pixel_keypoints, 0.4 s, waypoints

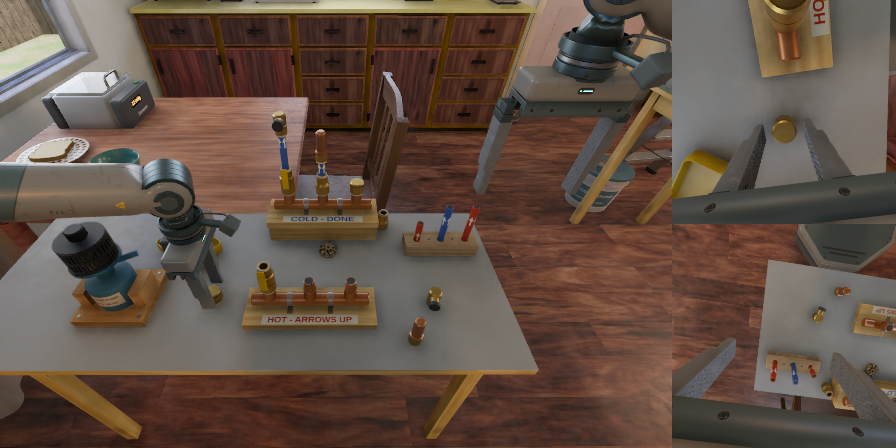R 292 -61 507, 0 73 69, -100 0 0, 128. L -252 135 672, 0 73 69, 0 69 -73, 51. Base. Head 0 43. Camera 589, 0 -73 -69

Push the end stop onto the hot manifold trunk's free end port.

R724326500 L361544511372625510382581509 B500500500
